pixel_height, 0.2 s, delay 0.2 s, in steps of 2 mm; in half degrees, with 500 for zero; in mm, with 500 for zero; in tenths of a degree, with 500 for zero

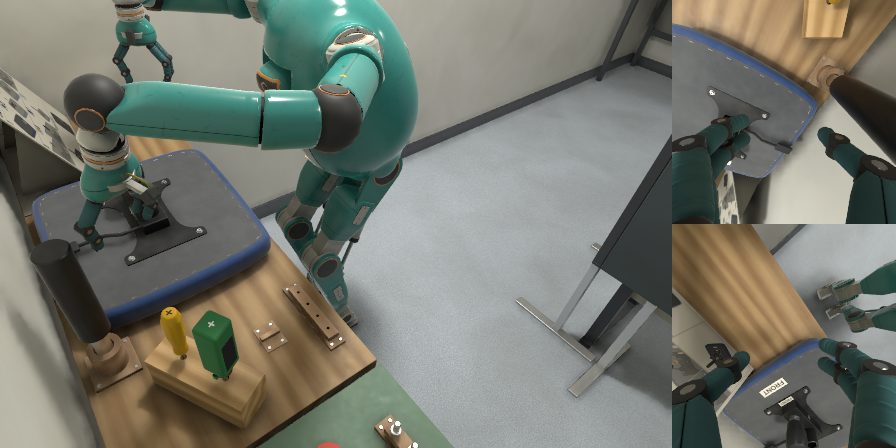R -455 533 1092, 0 100 0, 100 0 3, 75, tips 0 -47 145, 12 46 147, -12 46 146. L -329 518 539, -18 98 10, -47 0 -88, 75, tips 0 46 146, 12 -45 146, -12 -46 147. Base. Camera 1523, 3 68 73, 100 -4 0

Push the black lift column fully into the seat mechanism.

R147077495500500500501t500499500i500500500m500501500 L118244506501414505501t500500500i500500500m500500500 B500500500
